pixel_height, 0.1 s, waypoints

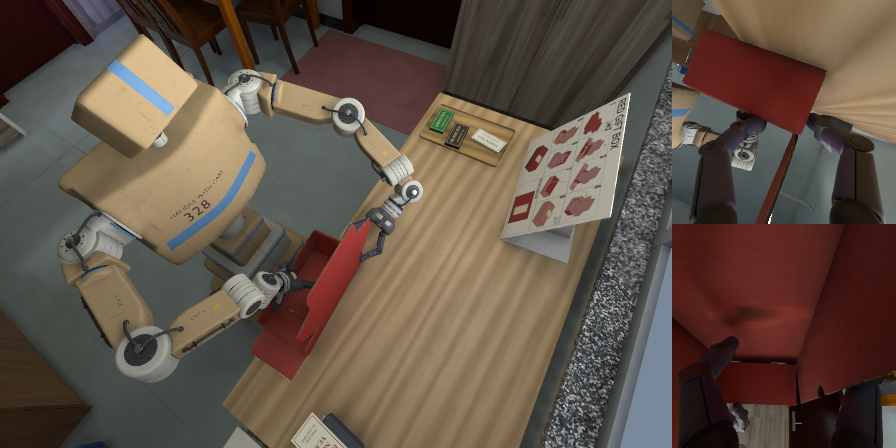R -186 935 313, 27 85 45, -86 1 51, 105, tips 0 -62 146, 0 61 147. L -30 890 366, -69 37 -62, 72 42 -55, 48, tips 0 33 146, 0 -31 145. Base. Camera 962, -9 89 45, 100 10 0

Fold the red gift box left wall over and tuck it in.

R308267027502500499500i500500500 L355249071498500498486t500499500i500507501 B500500499
